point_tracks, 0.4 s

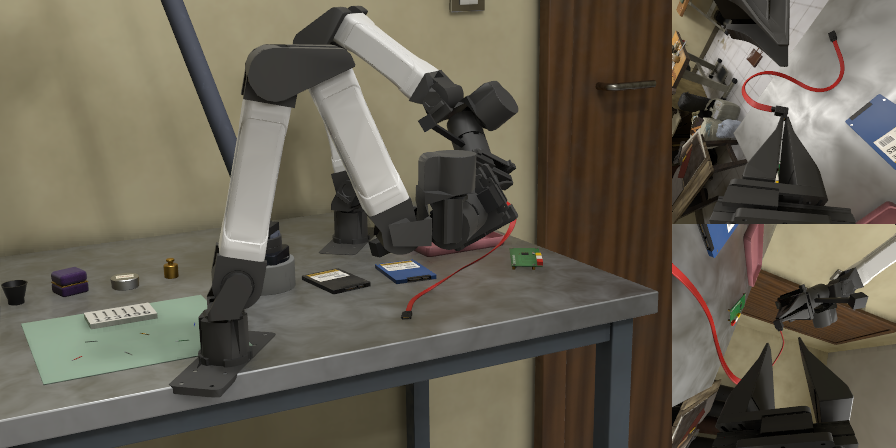R 178 -17 1417, 37 -22 90, -51 -86 0, 37. L 214 -35 1506, 16 79 -60, -64 54 55, 4. Camera 457, -4 -97 -24
0: (434.0, 230.0, 1.308)
1: (466.0, 228.1, 1.417)
2: (446.4, 195.0, 1.416)
10: (454.3, 144.0, 1.577)
11: (466.7, 204.8, 1.512)
12: (477.5, 196.5, 1.499)

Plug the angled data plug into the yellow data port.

0: (443.1, 225.5, 1.336)
1: (469.4, 219.7, 1.447)
2: (448.4, 191.0, 1.446)
10: (445.7, 142.9, 1.589)
11: (458.1, 198.1, 1.514)
12: (468.5, 190.7, 1.505)
